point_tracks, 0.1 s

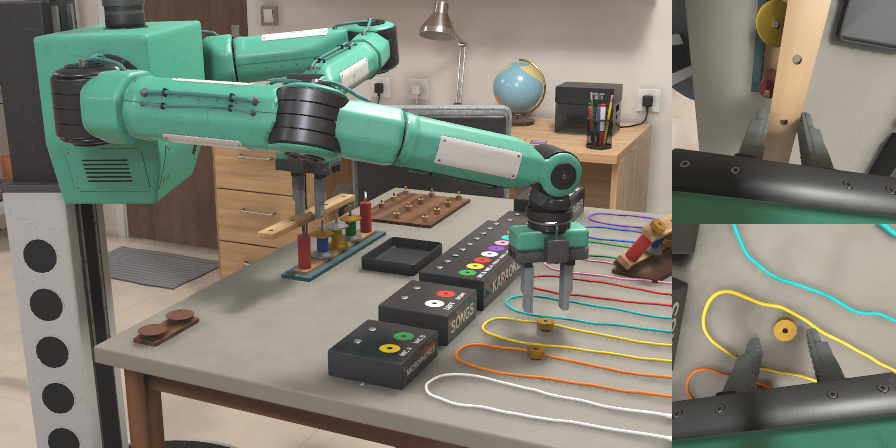R 324 121 1461, 2 96 27, 99 -6 11, 46. L -47 -25 1701, 2 96 27, 88 11 -46, 30. Base. Camera 569, -2 -96 -27
0: (547.8, 226.6, 1.428)
1: (524.0, 302.7, 1.457)
2: (565.6, 299.9, 1.465)
10: (307.0, 143.1, 1.669)
11: (320.9, 210.4, 1.690)
12: (297.0, 207.5, 1.713)
base: (0.000, 0.000, 0.000)

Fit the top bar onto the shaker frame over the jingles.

0: (547.7, 226.5, 1.428)
1: (523.9, 302.6, 1.457)
2: (565.5, 299.8, 1.465)
10: (322.5, 138.3, 1.715)
11: (333.3, 203.5, 1.739)
12: (314.9, 201.3, 1.757)
